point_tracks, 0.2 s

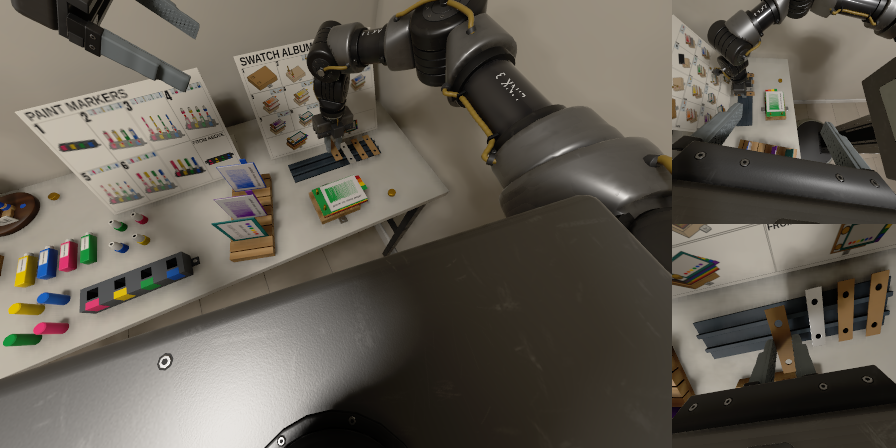R -9 -253 735, 0 42 91, 92 -36 17, 23. L -199 -227 292, 71 19 68, 16 89 -42, 110. Base. Head -18 65. Camera 1429, 0 -43 -90
0: (331.7, 114.2, 0.626)
1: (326.2, 147.8, 0.731)
2: (338.2, 143.8, 0.739)
10: (32.0, -42.8, 0.210)
11: (175.3, 80.3, 0.265)
12: (187.6, 22.9, 0.319)
base: (0.000, 0.000, 0.000)
head: (-0.310, 1.129)

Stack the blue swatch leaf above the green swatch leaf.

0: (325.6, 115.9, 0.584)
1: (321.6, 151.2, 0.689)
2: (332.7, 147.5, 0.695)
10: (90.6, -1.9, 0.253)
11: (184.3, 114.8, 0.311)
12: (212.1, 59.1, 0.366)
